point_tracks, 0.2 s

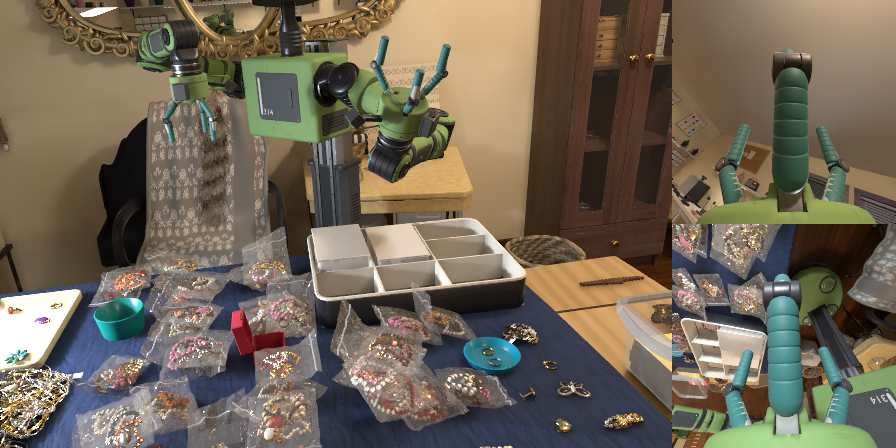R -324 -201 1281, 6 92 38, -80 -18 57, 102. L 128 -271 850, 13 -68 -72, 3 -73 69, 102. Camera 623, -6 -92 -38
0: (188.6, 85.1, 1.235)
1: (214.5, 139.6, 1.246)
2: (180.5, 134.9, 1.315)
10: (400.4, 112.8, 0.937)
11: (414.2, 30.3, 0.892)
12: (419.8, 70.2, 0.808)

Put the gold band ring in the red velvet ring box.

0: (188.5, 85.1, 1.235)
1: (214.5, 139.6, 1.246)
2: (180.4, 134.9, 1.316)
10: (418.4, 98.1, 0.931)
11: (478.4, 48.0, 0.933)
12: (468.6, 44.8, 0.824)
